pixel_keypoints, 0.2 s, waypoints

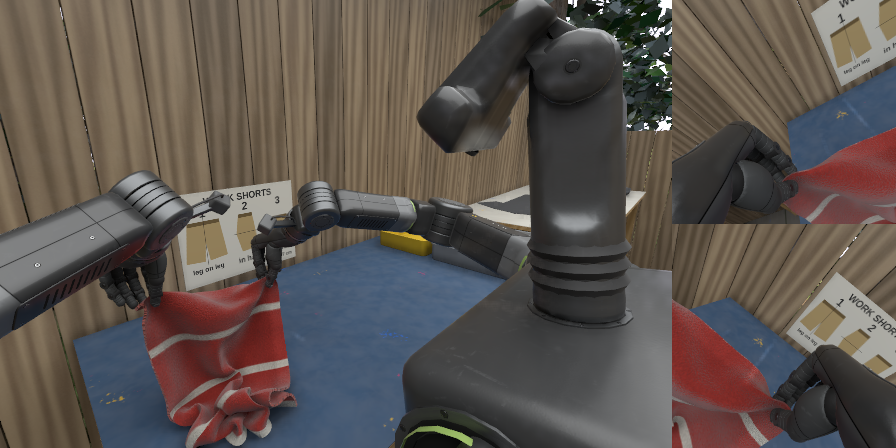R -154 117 712, -17 93 32, -76 -33 56, 2, tips 13 32 125, 19 49 125, 4 50 126, -13 47 122, -28 49 109. L -301 116 541, -8 88 46, 77 35 -54, 1, tips 15 -36 125, 22 -54 126, 3 -50 127, -13 -47 121, -27 -49 109. Base. Camera 491, -3 -97 -26

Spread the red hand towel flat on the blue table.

R440486494436567499431563494t505526490i501486494m501493496r500501500l500500500 L306489498322591501318584497t502479492i498512496m501509496r500500500l500499500 B500500500
